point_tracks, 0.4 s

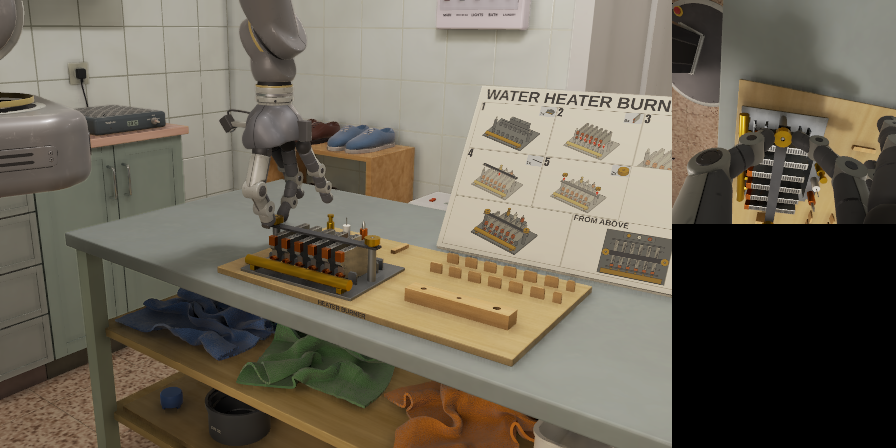R -98 -22 1102, -1 96 28, 49 -24 84, 20, tips 0 -24 176, 30 114 165, 0 19 178, -30 114 166. Base. Camera 389, 1 -96 -28
0: (274.1, 136.8, 1.068)
1: (268.3, 212.1, 1.085)
2: (282.1, 206.7, 1.118)
3: (0.000, -0.024, 0.176)
4: (0.030, 0.114, 0.165)
5: (0.000, 0.019, 0.178)
6: (-0.030, 0.114, 0.166)
base: (0.000, 0.000, 0.000)

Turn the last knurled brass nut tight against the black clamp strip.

0: (274.5, 136.9, 1.067)
1: (268.1, 209.7, 1.099)
2: (283.5, 209.3, 1.102)
3: (0.000, -0.020, 0.175)
5: (0.000, 0.016, 0.177)
6: (-0.030, 0.114, 0.165)
